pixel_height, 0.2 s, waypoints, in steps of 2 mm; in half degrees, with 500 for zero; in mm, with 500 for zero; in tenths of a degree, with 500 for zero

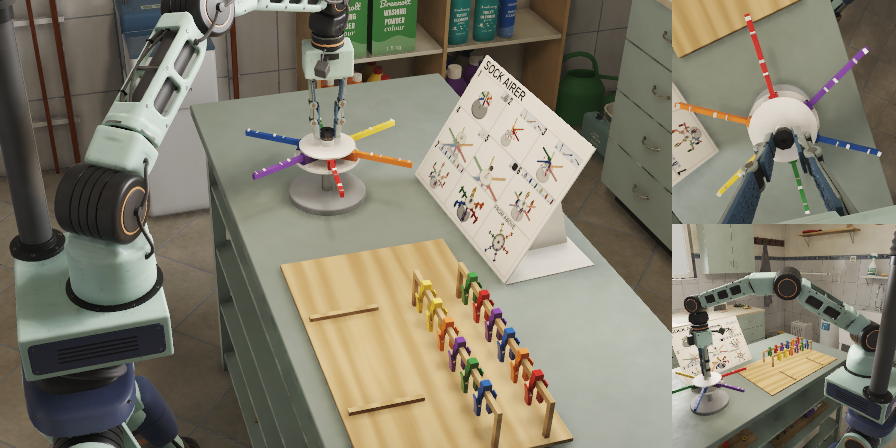R -15 966 1805, -1 100 1, -99 -1 -14, 28. Base. Camera 1980, 0 55 83, 100 0 0

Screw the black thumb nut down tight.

R326126507500500500515 B500500500
